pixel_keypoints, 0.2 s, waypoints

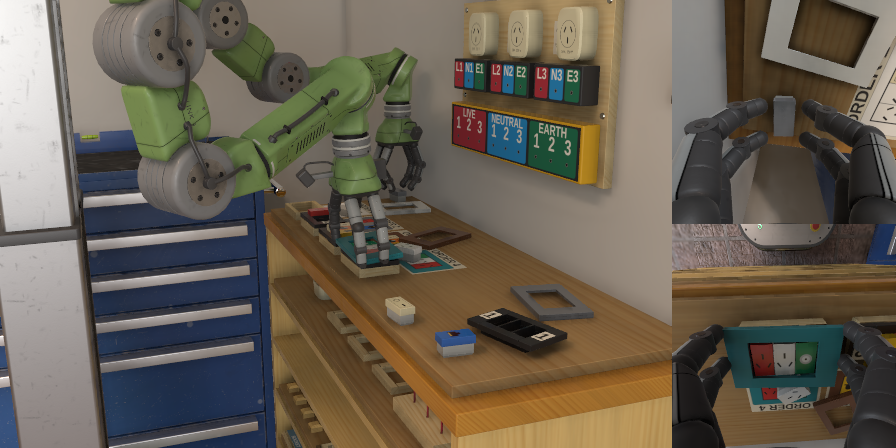R 36 32 1208, 8 95 31, -30 -28 91, 111, tips 18 -64 148, 18 63 147, -18 63 147, -18 -64 147. L 138 -90 1682, 2 97 24, -91 12 -40, 32, tips 18 24 147, 18 -24 147, -18 -24 146, -18 24 147. Base. Camera 391, -2 -97 -25

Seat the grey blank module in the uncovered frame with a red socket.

R517421503535545509512512497t500508501i500486502m500485503r500516503 L560364501551445502569442500t500497500i500503500m500502500r500497500 B500500500
